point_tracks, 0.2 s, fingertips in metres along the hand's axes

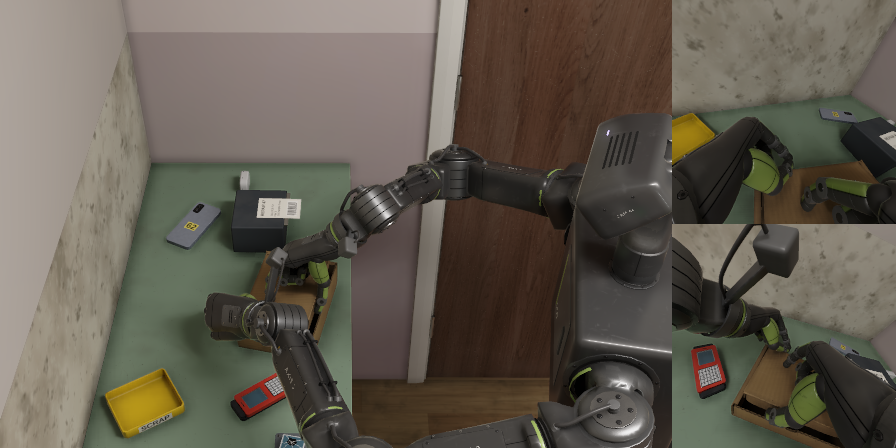R -69 131 1531, -14 88 44, -96 -23 14, 45, tips 15 7 124, 16 88 125, 6 45 64, -10 42 57, -22 41 52. L -171 139 1555, 7 4 100, 99 7 -7, 0, tips 17 -40 119, 18 -52 126, 6 -44 65, -10 -42 58, -21 -41 53. Base. Camera 2001, 0 -72 -69
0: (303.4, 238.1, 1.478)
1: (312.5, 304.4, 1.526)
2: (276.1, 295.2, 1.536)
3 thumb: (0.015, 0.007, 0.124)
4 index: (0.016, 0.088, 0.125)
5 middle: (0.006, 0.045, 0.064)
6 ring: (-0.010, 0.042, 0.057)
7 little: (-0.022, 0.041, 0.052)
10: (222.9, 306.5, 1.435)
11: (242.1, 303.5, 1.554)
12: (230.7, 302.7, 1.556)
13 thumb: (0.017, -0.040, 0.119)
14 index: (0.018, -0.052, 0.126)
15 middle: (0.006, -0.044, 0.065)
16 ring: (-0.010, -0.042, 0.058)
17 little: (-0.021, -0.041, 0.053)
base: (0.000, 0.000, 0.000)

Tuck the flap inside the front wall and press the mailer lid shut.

0: (301.2, 241.8, 1.485)
1: (309.5, 306.8, 1.534)
2: (280.9, 300.3, 1.543)
3 thumb: (0.016, 0.012, 0.125)
4 index: (0.015, 0.084, 0.126)
5 middle: (0.006, 0.044, 0.067)
6 ring: (-0.010, 0.041, 0.060)
7 little: (-0.021, 0.040, 0.055)
10: (223.6, 307.1, 1.437)
11: (243.0, 304.2, 1.555)
12: (231.6, 303.3, 1.557)
13 thumb: (0.016, -0.047, 0.117)
14 index: (0.021, -0.036, 0.118)
15 middle: (0.006, -0.044, 0.064)
16 ring: (-0.010, -0.043, 0.057)
17 little: (-0.021, -0.041, 0.052)
